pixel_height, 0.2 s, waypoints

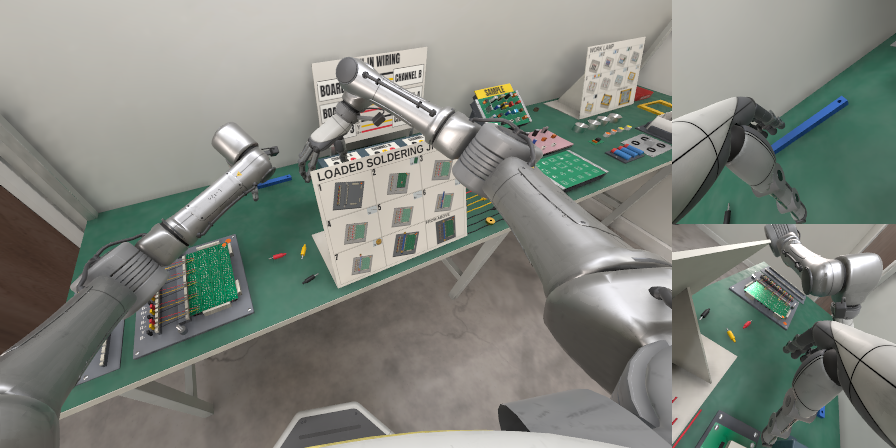R -24 448 591, 0 100 -1, -92 0 -40, 104, tips 9 -10 133, 25 112 135, 6 113 135, -11 113 131. L -257 528 631, 1 100 -1, 40 -1 -92, 104, tips 9 10 133, 25 -113 135, 6 -113 135, -11 -113 131. Base. Camera 597, 0 75 66, 100 0 0

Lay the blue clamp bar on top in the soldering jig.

R327170150500500500500t500500500i500500500m500500500r500500500 L253182069500500500500t500499500i500500500m500500500r500500501 B500500499
